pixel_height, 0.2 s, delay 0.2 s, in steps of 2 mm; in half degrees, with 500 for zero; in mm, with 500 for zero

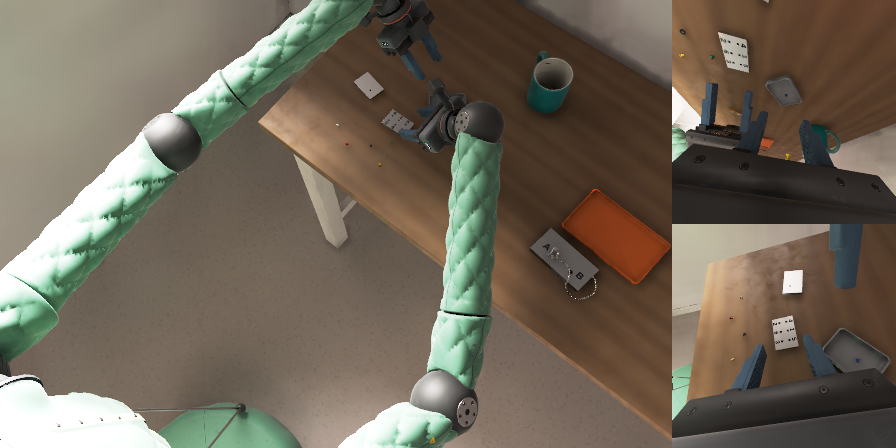R 30 1222 668, -54 71 45, 64 0 77, 52. L 60 1162 769, 44 82 -36, 63 0 77, 45. Camera 2135, -10 93 34, 99 11 0

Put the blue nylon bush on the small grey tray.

R437126480500500500500 L422059491500500500500
